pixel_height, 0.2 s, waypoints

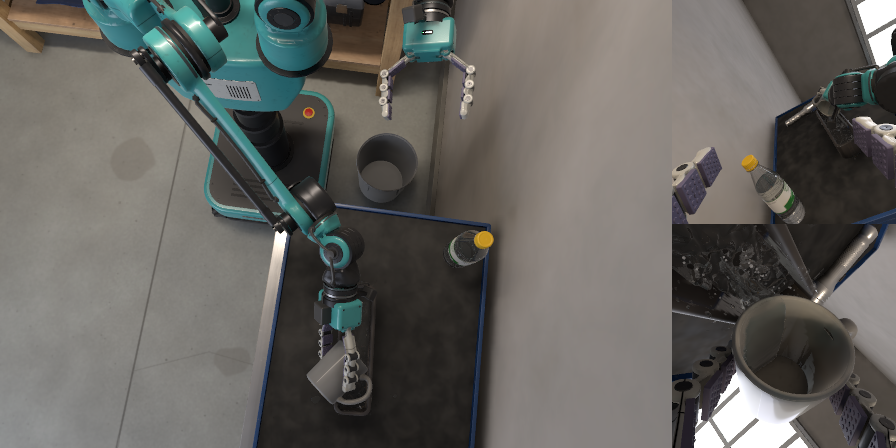R 0 960 -104, -3 46 -89, 50 -76 -41, 75. L 147 744 329, -8 14 -99, -94 31 12, 116. Camera 1067, 0 98 19, 100 0 0

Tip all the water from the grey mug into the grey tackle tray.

R339367112486500514490 L423117323500500500500
